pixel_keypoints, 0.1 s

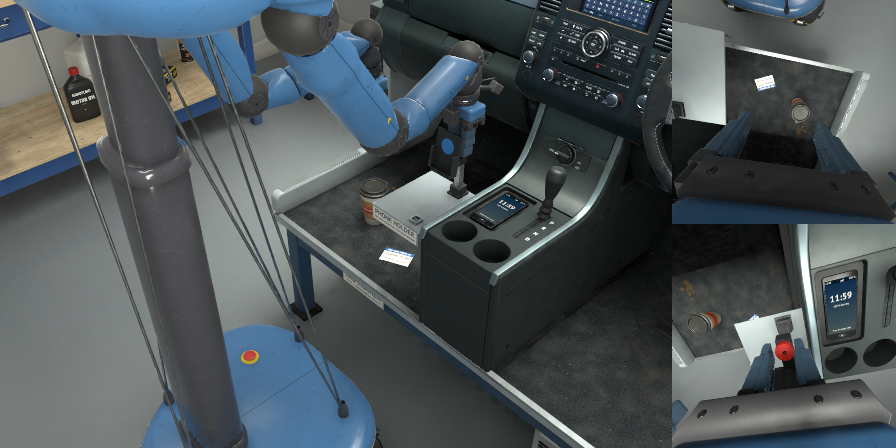R 290 -179 1701, 5 79 61, 60 46 -65, 30. L 81 -261 1825, 5 79 61, -64 -45 63, 88. Base. Camera 1051, -5 -79 -61

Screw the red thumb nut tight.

R625317500620382495625388505 L530278500 B500500500
